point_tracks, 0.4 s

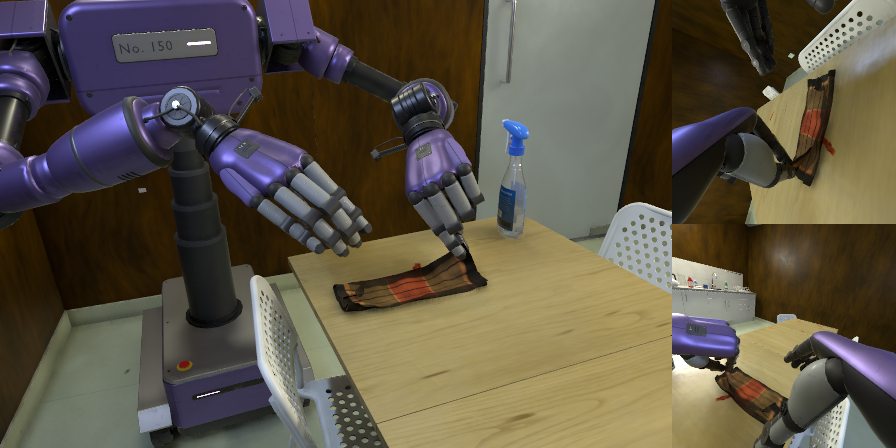R -14 -2 941, 57 71 41, 51 9 -86, 168, tips 26 -19 216, 37 182 218, 7 183 219, -22 184 213, -49 181 180. L 252 44 1018, 48 87 8, 32 -26 91, 0, tips 25 -70 219, 28 -94 221, 11 -78 110, -17 -75 98, -39 -73 89. Camera 1272, -6 -92 -40
0: (288.8, 174.5, 0.891)
1: (304.7, 217.9, 1.021)
2: (354.3, 226.6, 0.860)
3: (0.026, -0.019, 0.216)
4: (0.037, 0.182, 0.218)
5: (0.007, 0.183, 0.219)
6: (-0.022, 0.184, 0.213)
7: (-0.049, 0.181, 0.180)
10: (430.2, 193.3, 1.009)
11: (458.0, 243.0, 1.027)
12: (457.1, 245.9, 1.009)
13: (0.025, -0.070, 0.219)
14: (0.028, -0.094, 0.221)
15: (0.011, -0.078, 0.110)
16: (-0.017, -0.075, 0.098)
17: (-0.039, -0.073, 0.089)

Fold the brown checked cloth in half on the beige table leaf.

0: (305.2, 179.4, 0.879)
1: (310.2, 233.1, 0.996)
2: (373.7, 230.4, 0.849)
3: (0.026, -0.018, 0.216)
10: (430.3, 193.2, 1.008)
11: (458.1, 242.9, 1.027)
12: (457.2, 245.9, 1.009)
13: (0.027, -0.088, 0.213)
14: (0.031, -0.076, 0.215)
16: (-0.018, -0.075, 0.098)
17: (-0.038, -0.073, 0.089)
